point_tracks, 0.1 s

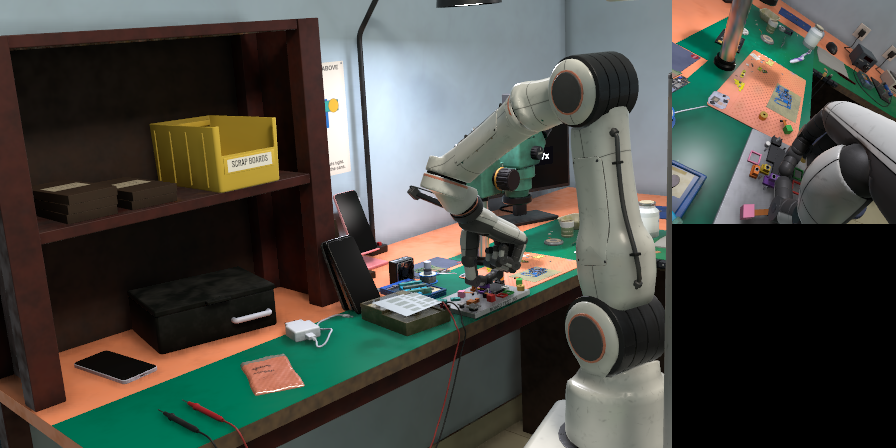R 314 129 1701, 3 96 29, 82 -19 54, 0, tips 24 55 155, 27 78 157, 9 64 89, -15 61 79, -31 59 72. Camera 560, -8 -97 -22
0: (487.1, 229.9, 1.667)
1: (482.3, 285.9, 1.696)
2: (489.2, 283.8, 1.706)
3: (0.024, 0.055, 0.155)
4: (0.027, 0.078, 0.157)
5: (0.009, 0.064, 0.089)
6: (-0.015, 0.061, 0.079)
7: (-0.031, 0.059, 0.072)

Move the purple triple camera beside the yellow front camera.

0: (487.4, 234.0, 1.668)
1: (482.2, 289.8, 1.698)
2: (489.3, 287.5, 1.709)
3: (0.025, 0.065, 0.150)
4: (0.028, 0.069, 0.152)
5: (0.009, 0.063, 0.090)
7: (-0.030, 0.059, 0.072)
